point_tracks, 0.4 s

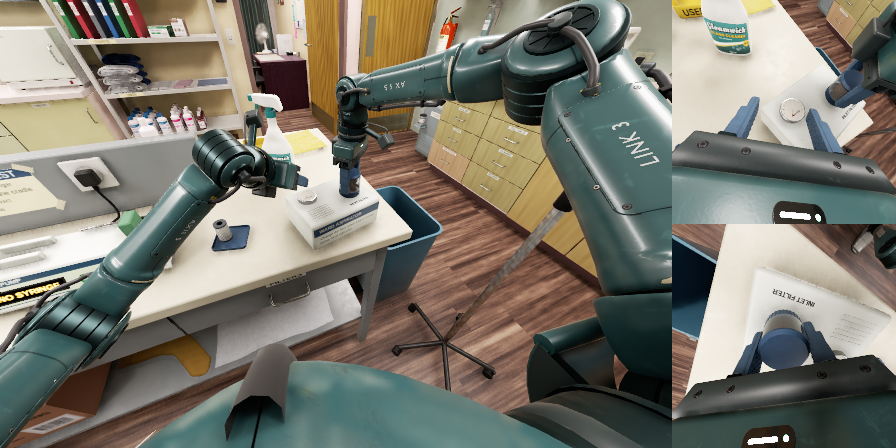R 35 -107 585, -1 73 68, -41 62 -67, 54. L -108 -102 512, 22 -6 97, 96 21 -20, 66. Base. Camera 435, 0 -73 -68
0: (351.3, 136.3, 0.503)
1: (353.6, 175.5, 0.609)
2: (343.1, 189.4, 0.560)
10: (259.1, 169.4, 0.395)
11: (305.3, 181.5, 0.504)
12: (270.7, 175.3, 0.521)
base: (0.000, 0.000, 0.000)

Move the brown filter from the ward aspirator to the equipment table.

0: (352.3, 133.9, 0.500)
1: (343.2, 174.1, 0.604)
2: (356.3, 186.8, 0.560)
10: (259.1, 169.0, 0.394)
11: (305.4, 181.2, 0.502)
12: (270.7, 175.0, 0.519)
